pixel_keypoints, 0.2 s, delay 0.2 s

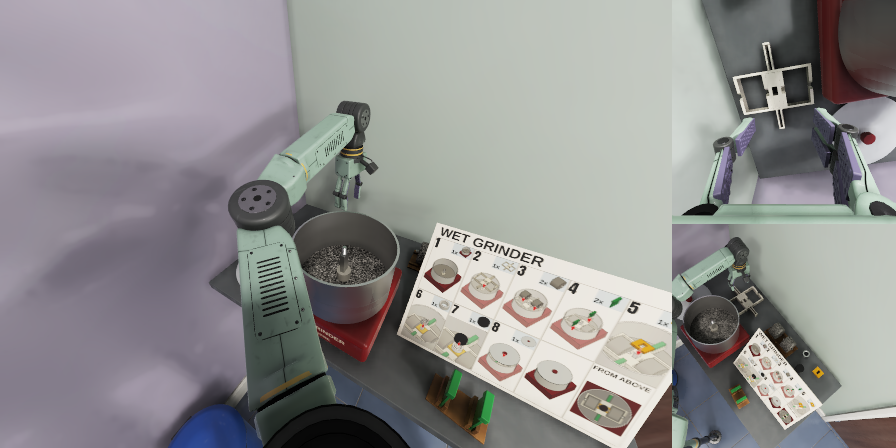R 43 -81 724, 0 79 62, -65 47 -60, 72. Base. Camera 579, 0 -78 -62

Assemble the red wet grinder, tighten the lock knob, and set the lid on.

R518423536524465532508483532 B500500500
